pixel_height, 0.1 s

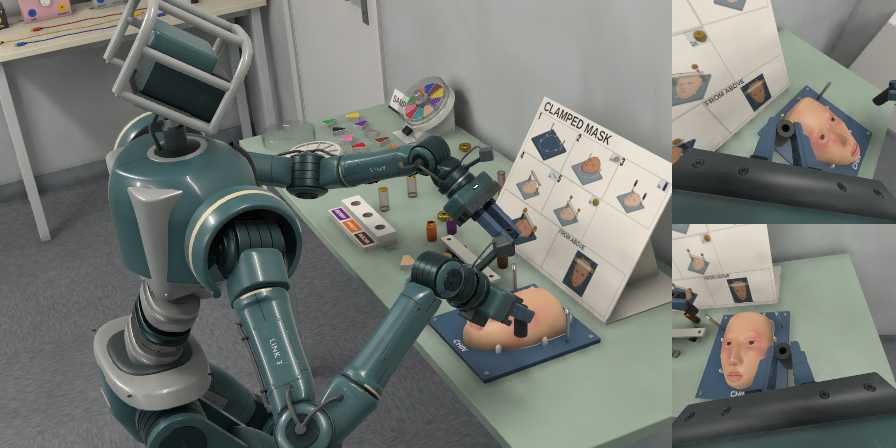R 203 896 1315, 64 65 41, 55 -2 -83, 20. L 224 894 1560, 63 63 -46, -60 1 -80, 21. Base. Camera 1024, -5 47 88, 99 11 0

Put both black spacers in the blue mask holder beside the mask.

R535306133498467504480 L500230138499525500479
